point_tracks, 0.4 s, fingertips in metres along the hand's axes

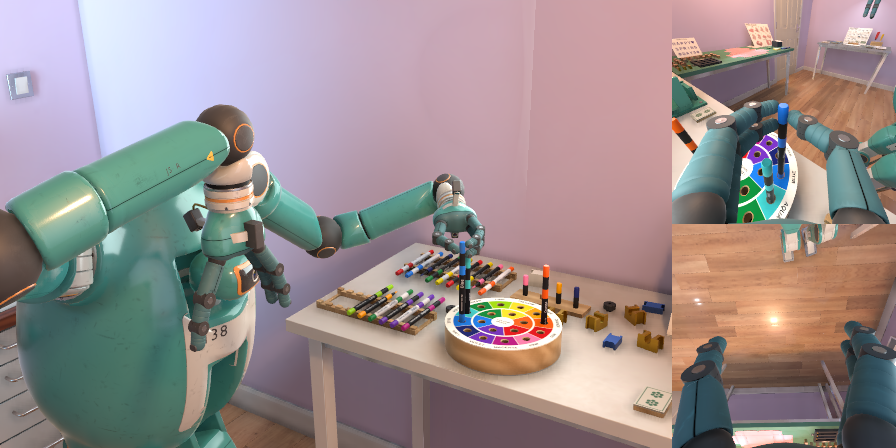R -122 117 987, 4 94 33, 60 -29 75, 126, tips 0 -75 146, 12 74 147, -12 74 147. L 245 46 1508, -1 52 -86, -100 5 5, 8, tips 0 12 145, 12 -13 146, -12 -13 146. Base. Camera 764, -5 -94 -33
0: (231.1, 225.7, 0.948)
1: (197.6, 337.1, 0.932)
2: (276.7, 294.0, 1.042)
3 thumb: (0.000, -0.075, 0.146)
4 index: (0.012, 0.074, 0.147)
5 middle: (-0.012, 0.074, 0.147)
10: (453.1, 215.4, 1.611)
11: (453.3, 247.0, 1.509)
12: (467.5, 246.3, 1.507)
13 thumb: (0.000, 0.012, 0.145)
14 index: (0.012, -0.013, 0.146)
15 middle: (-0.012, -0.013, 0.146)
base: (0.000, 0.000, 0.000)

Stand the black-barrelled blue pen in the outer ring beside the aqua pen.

0: (231.0, 225.5, 0.948)
1: (197.4, 336.9, 0.932)
2: (276.5, 293.9, 1.042)
10: (453.4, 219.8, 1.609)
11: (455.2, 258.2, 1.515)
12: (465.5, 257.7, 1.515)
13 thumb: (0.000, 0.007, 0.143)
14 index: (0.012, -0.009, 0.145)
15 middle: (-0.012, -0.009, 0.145)
